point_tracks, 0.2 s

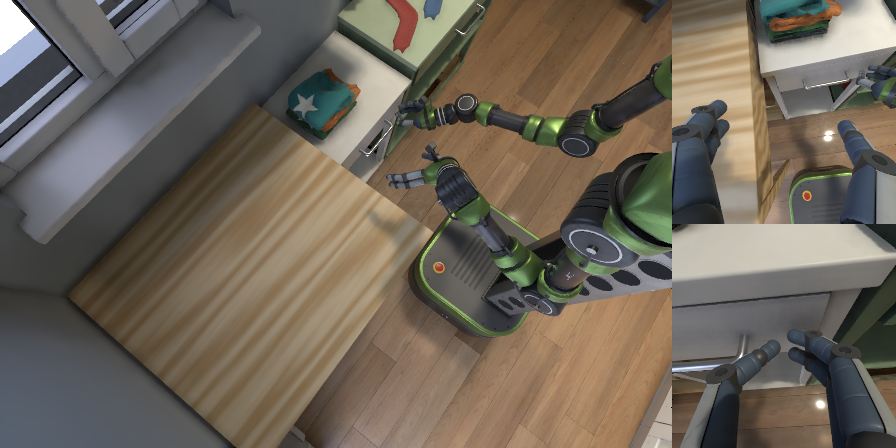R 231 -396 1468, -67 -34 66, 61 -75 24, 7, tips 0 -13 145, 12 12 147, -12 11 147. L 205 -156 1155, -55 -19 81, 75 -55 38, 122, tips 0 70 145, 12 -69 146, -12 -69 146. Base. Camera 1918, 3 -28 -96
0: (427.8, 117.2, 1.389)
1: (397.9, 114.0, 1.465)
2: (402.3, 108.7, 1.471)
3: (0.000, -0.013, 0.145)
4: (0.012, 0.012, 0.147)
5: (-0.012, 0.011, 0.147)
10: (441.2, 170.6, 1.058)
11: (425.5, 154.6, 1.182)
12: (390.9, 180.0, 1.128)
13: (0.000, 0.070, 0.145)
14: (0.012, -0.069, 0.146)
15: (-0.012, -0.069, 0.146)
base: (0.000, 0.000, 0.000)

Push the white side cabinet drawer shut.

0: (427.5, 117.1, 1.390)
1: (397.5, 113.8, 1.465)
2: (401.9, 108.4, 1.471)
5: (-0.012, 0.012, 0.147)
10: (441.3, 170.6, 1.058)
11: (425.5, 154.6, 1.182)
12: (390.9, 180.0, 1.128)
14: (0.012, -0.069, 0.147)
15: (-0.012, -0.069, 0.147)
